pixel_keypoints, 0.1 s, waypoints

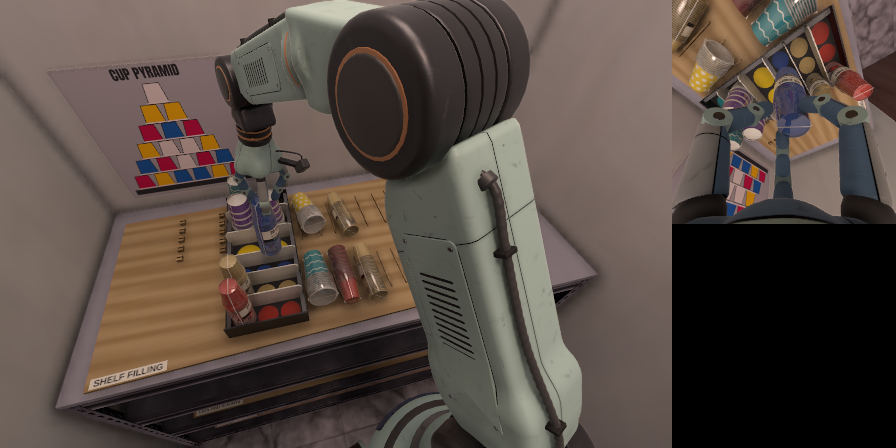R -152 -52 648, -6 68 73, -75 45 -48, 38, tips 0 -23 145, 27 13 146, -26 13 146. Base. Camera 737, 0 -66 -75

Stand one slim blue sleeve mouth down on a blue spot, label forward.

R373403493394462496383482496t500500500i493499498m507499498 B500500500
